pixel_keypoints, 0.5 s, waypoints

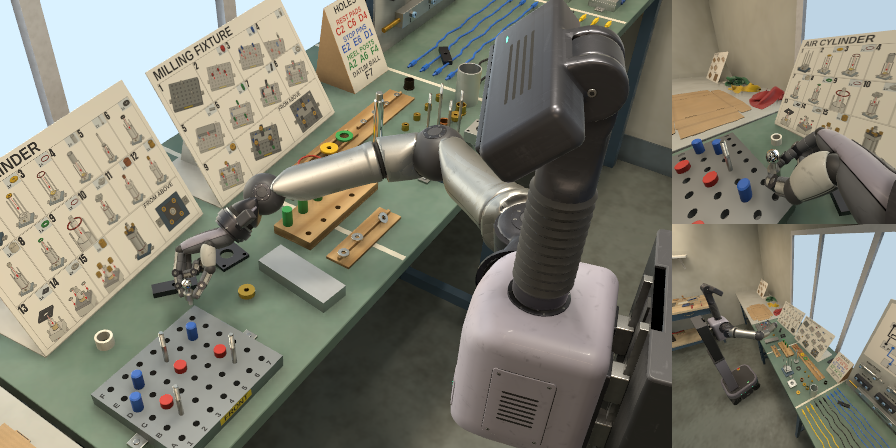R -240 109 1256, -14 98 -12, -98 -12 15, 4, tips 13 27 104, 14 49 105, 6 38 53, -9 36 47. Base. Camera 1819, -1 -76 -65

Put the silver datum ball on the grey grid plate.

R368506517360612510349609510t502516494i502484494m500500500r500500500
